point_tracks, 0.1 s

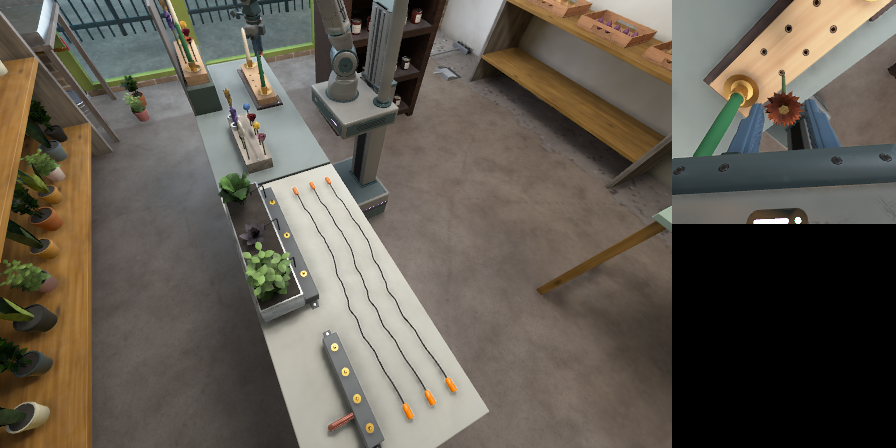R -367 -824 1334, -3 55 84, 18 -82 54, 42. Base. Camera 873, 4 -55 -83
0: (252.4, 21.1, 1.234)
1: (255.7, 53.3, 1.317)
2: (260.0, 47.0, 1.351)
base: (0.000, 0.000, 0.000)

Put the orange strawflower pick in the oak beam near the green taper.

0: (253.0, 24.9, 1.243)
1: (256.3, 56.6, 1.327)
2: (260.4, 50.4, 1.360)
